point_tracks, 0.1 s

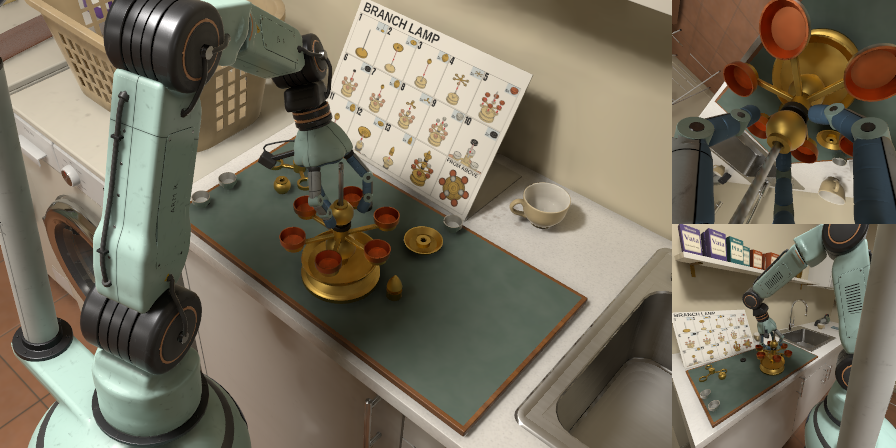R 6 -22 1249, 26 90 35, 43 -43 79, 56, tips 0 -35 147, 31 18 147, -32 18 147. Base. Camera 1014, 0 -72 -69
0: (319.1, 140.8, 1.207)
1: (328.5, 219.2, 1.219)
2: (348.4, 199.9, 1.279)
3: (0.000, -0.035, 0.147)
4: (0.031, 0.018, 0.147)
5: (-0.032, 0.018, 0.147)
base: (0.000, 0.000, 0.000)

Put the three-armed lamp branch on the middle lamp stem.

0: (319.1, 139.8, 1.206)
1: (328.5, 218.3, 1.217)
2: (348.5, 199.0, 1.277)
3: (0.000, -0.036, 0.147)
5: (-0.031, 0.018, 0.147)
